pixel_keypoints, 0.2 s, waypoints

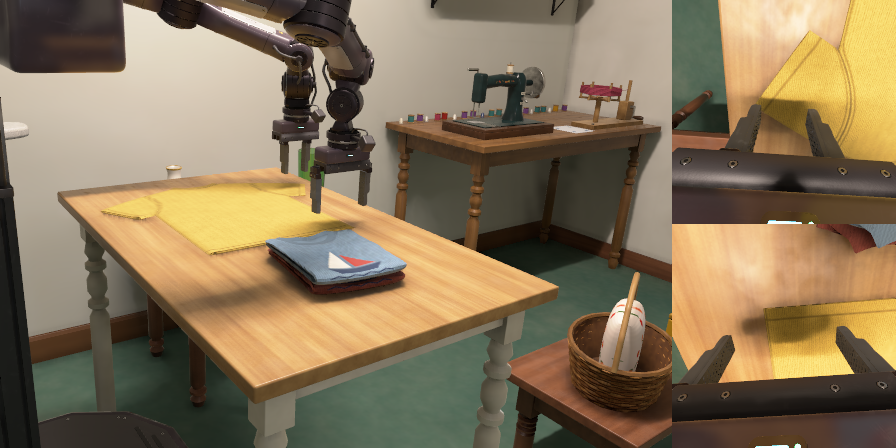R 8 -43 1328, -5 95 32, -81 15 -57, 110. L -105 -143 1606, -5 95 32, -81 15 -57, 48. Base. Camera 1211, 5 -95 -32

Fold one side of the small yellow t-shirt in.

R506385499527463500477475500 L460345500447418500469414500 B500500500
